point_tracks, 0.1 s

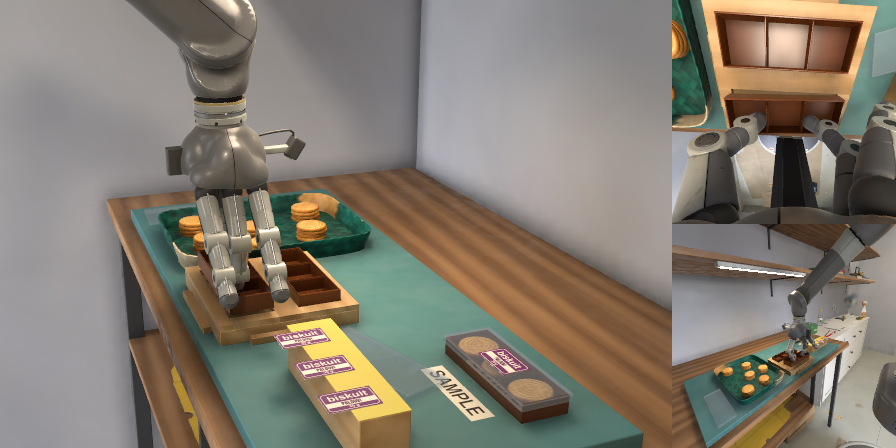R -132 49 1051, 0 94 33, 36 31 -88, 49, tips 0 -36 176, 30 118 163, 0 36 178, -30 126 156. Base. Camera 467, 0 -95 -33
0: (221.9, 168.1, 1.011)
1: (219.7, 253.4, 1.081)
2: (233.9, 273.1, 1.020)
3: (0.000, -0.036, 0.176)
4: (0.030, 0.118, 0.163)
5: (0.000, 0.036, 0.178)
6: (-0.030, 0.126, 0.156)
base: (0.000, 0.000, 0.000)

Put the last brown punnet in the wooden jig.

0: (223.6, 171.6, 1.014)
1: (222.5, 259.0, 1.077)
2: (232.9, 274.3, 1.028)
3: (0.000, -0.034, 0.175)
4: (0.030, 0.121, 0.161)
5: (0.000, 0.033, 0.178)
6: (-0.030, 0.128, 0.154)
